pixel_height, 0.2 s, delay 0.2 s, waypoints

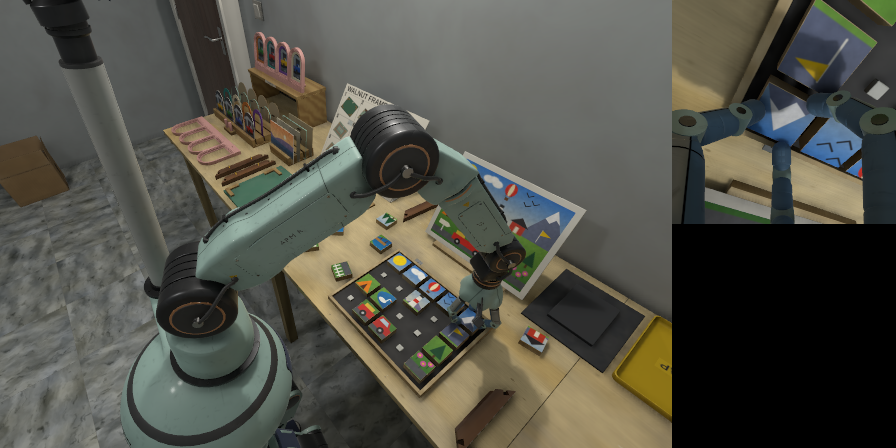R 305 767 469, 1 100 0, -62 0 78, 43, tips 0 -26 145, 28 13 146, -28 13 146. Base. Camera 805, -2 69 73, 100 4 0

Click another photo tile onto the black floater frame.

R470315040500501500485t500503499i489497497m510497497 B500500500
